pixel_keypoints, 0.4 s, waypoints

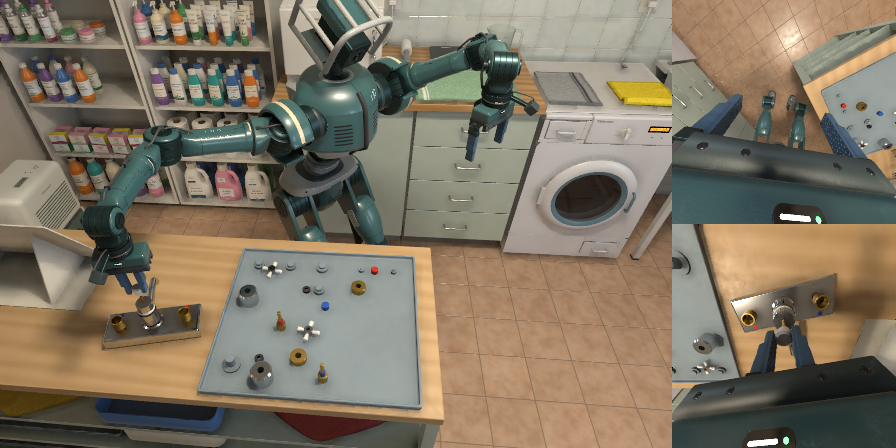R -458 145 1056, 2 73 68, -99 11 -9, 23. L 374 -194 1156, 2 74 68, -75 46 -48, 110. Base. Camera 1837, -2 -74 -68

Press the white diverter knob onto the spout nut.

R284543507308595505296598506 L657318500 B500500500
